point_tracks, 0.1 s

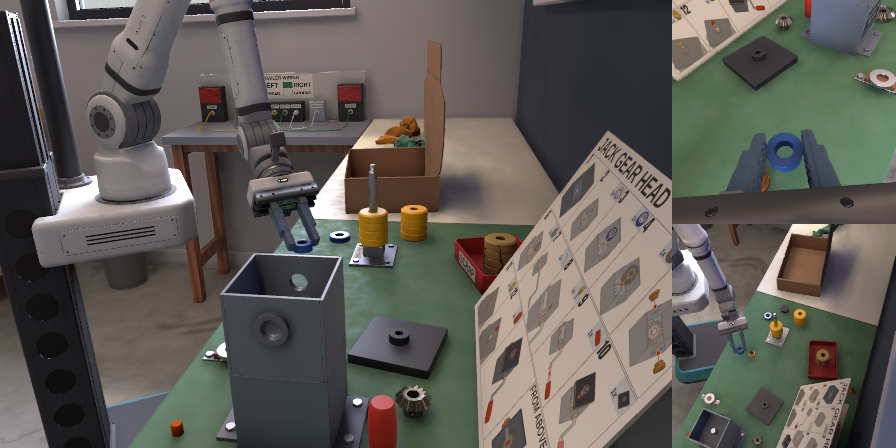R -55 25 900, 37 80 -48, -90 18 -40, 31. Camera 421, -4 -94 -34
0: (277.2, 182.5, 0.957)
1: (315.5, 235.5, 0.910)
2: (286.3, 241.6, 0.889)

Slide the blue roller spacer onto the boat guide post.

0: (287.9, 157.4, 0.967)
1: (322.1, 209.2, 0.918)
2: (311.4, 211.6, 0.909)
